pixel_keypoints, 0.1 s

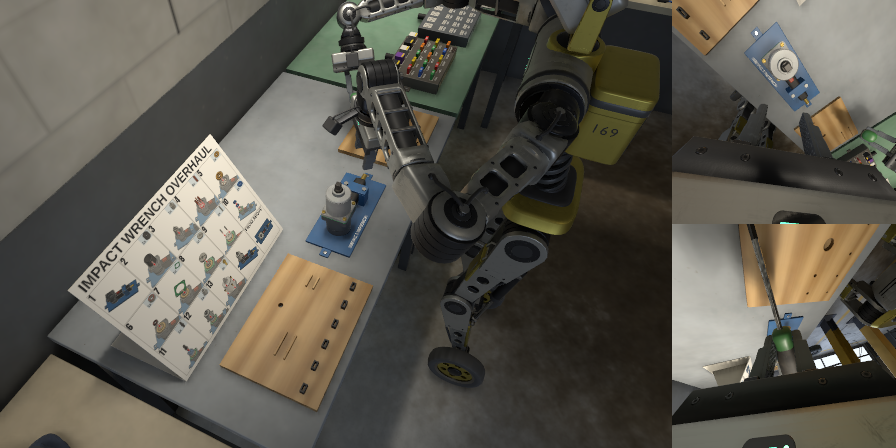R 60 -347 1236, 13 96 25, 98 -9 -16, 24. L 59 -147 944, -6 46 88, -26 -86 43, 46. Base. Camera 911, 0 -62 -79

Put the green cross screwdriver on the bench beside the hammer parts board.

R513244510514312521521311523 L527370488517411488526448483 B500500500
